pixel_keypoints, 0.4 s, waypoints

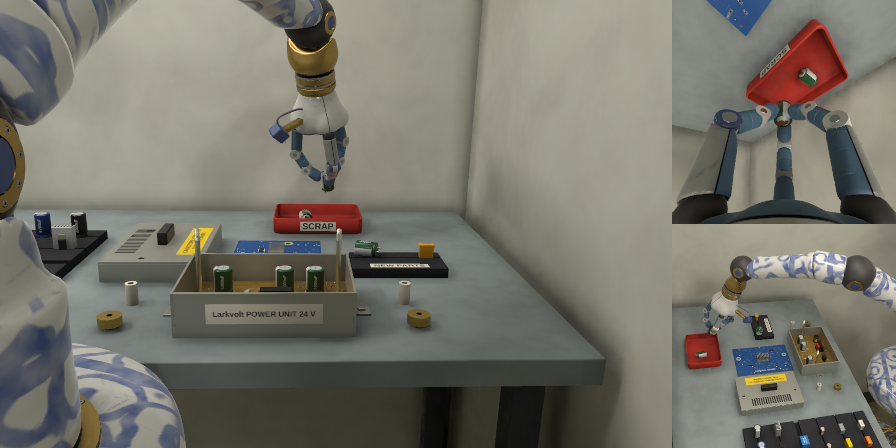R -17 -83 959, 8 81 59, -34 -53 78, 15, tips 0 -15 146, 12 7 145, -15 9 146. Base. Camera 274, 2 -96 -26

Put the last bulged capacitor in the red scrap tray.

R489343547500441551491424551t500525485i472485478m531480475 B500500500
